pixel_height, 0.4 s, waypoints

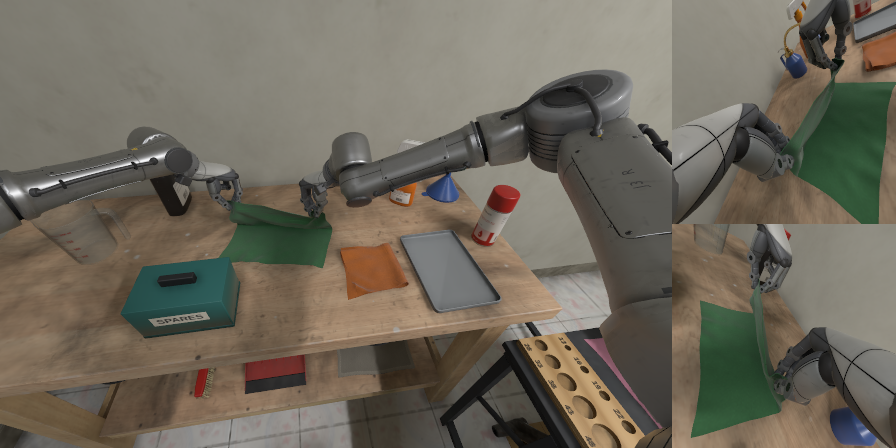R -55 473 568, 0 100 0, -71 0 71, 0, tips 18 45 133, 25 60 135, 7 59 134, -11 47 61. L -291 465 590, 0 100 0, -67 0 -74, 0, tips 18 -45 133, 25 -59 135, 7 -57 134, -11 -47 60. Base. Head -8 42. Camera 740, 0 67 74, 100 0 0

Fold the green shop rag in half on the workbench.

R313221252500501500501t500503499i500498499m500499499r500500500 L227215258500505500500t501487495i498508497m499506497r500501500 B500500500
